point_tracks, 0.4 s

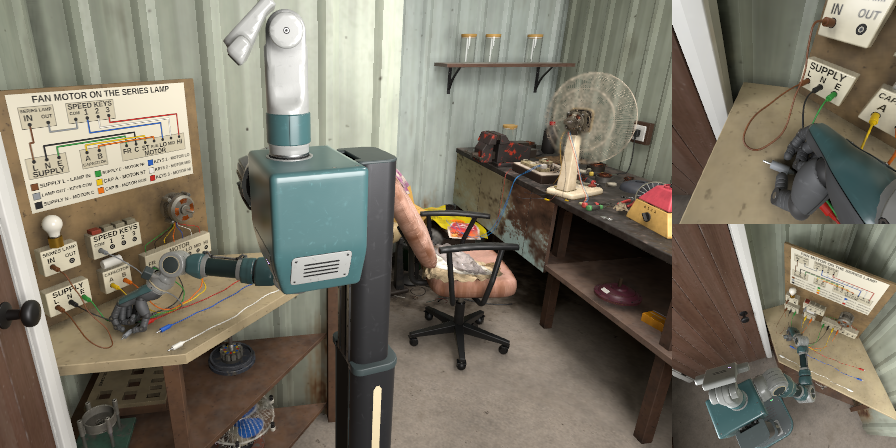R -549 291 1263, -8 99 -8, -98 -7 18, 10, tips 17 30 107, 17 65 108, 6 44 74, -10 40 66, -21 39 60. Base. Camera 1520, 0 -94 -35
0: (132.9, 287.4, 1.273)
1: (132.6, 333.5, 1.260)
2: (122.4, 332.3, 1.265)
3: (0.017, 0.030, 0.107)
4: (0.017, 0.065, 0.108)
5: (0.006, 0.044, 0.074)
6: (-0.010, 0.040, 0.066)
7: (-0.021, 0.039, 0.060)
base: (0.000, 0.000, 0.000)

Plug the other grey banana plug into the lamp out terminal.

0: (133.6, 289.9, 1.276)
1: (133.3, 336.0, 1.263)
2: (123.2, 334.8, 1.269)
3: (0.017, 0.029, 0.107)
5: (0.006, 0.043, 0.073)
7: (-0.021, 0.039, 0.059)
